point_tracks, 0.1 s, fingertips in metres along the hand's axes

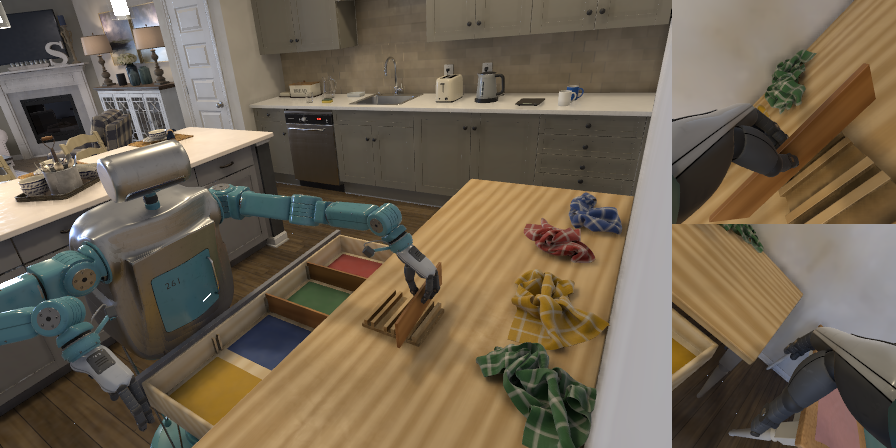R -402 358 832, 11 90 43, 81 17 -56, 96, tips 15 -12 123, 21 106 124, 4 106 125. L 220 187 1101, 11 90 43, -81 -17 57, 3, tips 16 -37 125, 21 -55 125, 4 -54 126. Base. Camera 1616, -11 -90 -43
0: (108.3, 359.4, 0.781)
1: (113.4, 394.6, 0.865)
2: (145.7, 418.9, 0.800)
3 thumb: (0.015, -0.012, 0.123)
4 index: (0.021, 0.106, 0.124)
5 middle: (0.004, 0.106, 0.125)
10: (419.2, 255.5, 1.049)
11: (416.3, 294.4, 1.107)
12: (424.5, 296.8, 1.094)
13 thumb: (0.016, -0.037, 0.125)
14 index: (0.021, -0.055, 0.125)
15 middle: (0.004, -0.054, 0.126)
base: (0.000, 0.000, 0.000)

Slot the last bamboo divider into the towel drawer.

0: (108.3, 359.5, 0.781)
1: (113.4, 394.6, 0.865)
2: (145.6, 418.9, 0.800)
10: (413.7, 250.9, 1.046)
11: (411.7, 290.2, 1.104)
12: (418.6, 292.5, 1.092)
13 thumb: (0.017, -0.052, 0.120)
14 index: (0.020, -0.047, 0.122)
15 middle: (0.004, -0.048, 0.123)
